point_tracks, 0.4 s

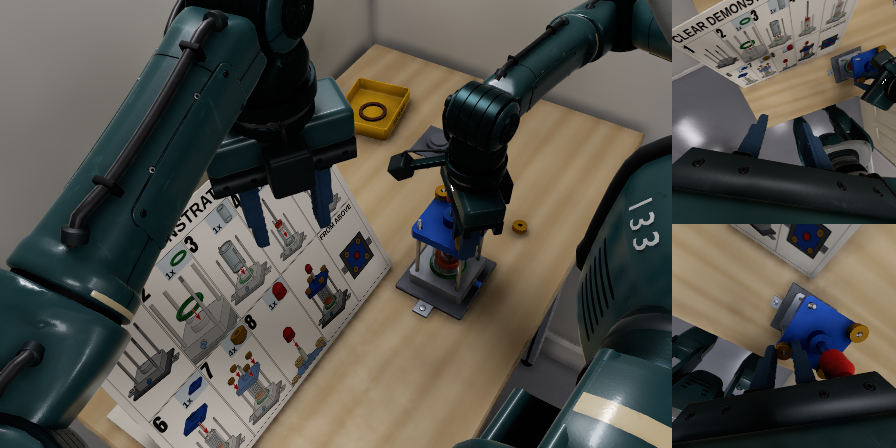R 167 21 824, 6 65 76, -13 -75 65, 22. L -39 -3 540, 6 64 77, 94 -30 18, 44. Base. Camera 794, -6 -65 -76
0: (472.5, 174.5, 0.732)
1: (467.2, 251.6, 0.810)
2: (458.8, 227.2, 0.837)
10: (269.8, 110.9, 0.448)
11: (324.9, 208.4, 0.546)
12: (253.7, 230.9, 0.535)
base: (0.000, 0.000, 0.000)

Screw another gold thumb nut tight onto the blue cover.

0: (473.3, 173.8, 0.733)
1: (459.3, 243.3, 0.819)
2: (468.2, 234.2, 0.828)
10: (270.5, 110.8, 0.449)
11: (325.4, 208.3, 0.546)
12: (254.3, 230.8, 0.535)
